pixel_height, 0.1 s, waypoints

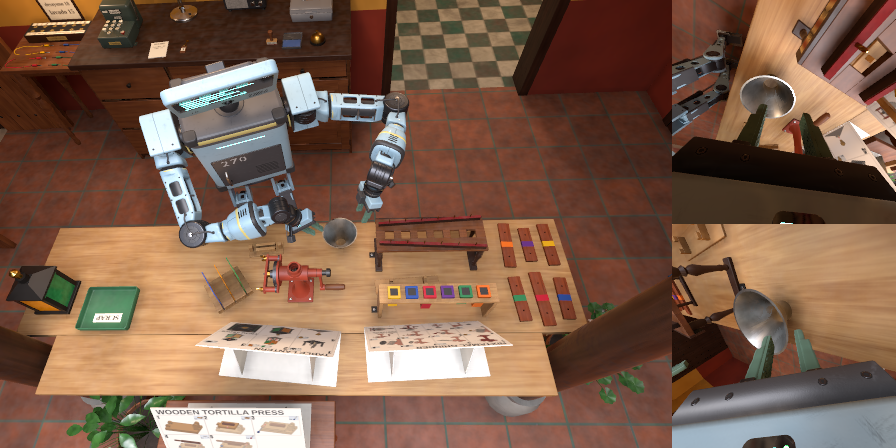R -144 1321 766, 55 83 6, -83 55 -10, 30. L 34 1234 780, -28 95 -16, 31 -7 -95, 46. Base. Camera 1454, -4 86 51, 100 5 0

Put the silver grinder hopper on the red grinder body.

R322234094500499500500 L361213219499500500500 B500500500
